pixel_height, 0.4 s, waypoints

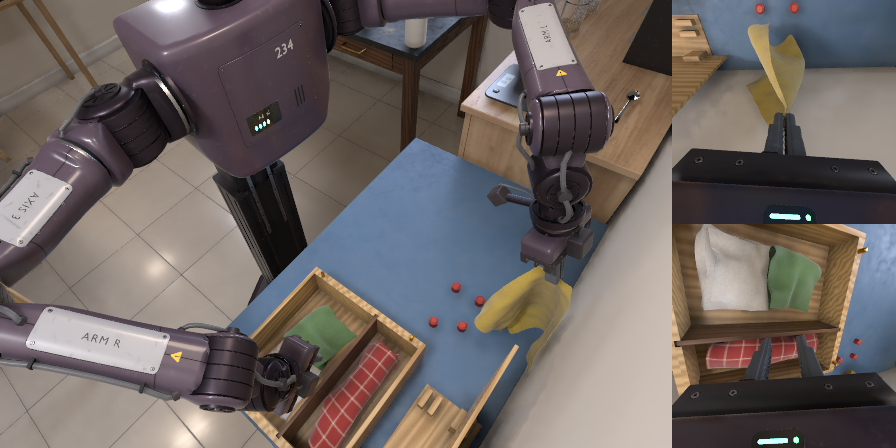R -124 740 224, 21 91 37, 46 -42 78, 31. L 293 619 325, 22 96 -19, 73 -3 69, 2. Base. Camera 901, -8 80 59, 99 10 0

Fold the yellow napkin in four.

R310367161 L563249342498500498501 B500500500
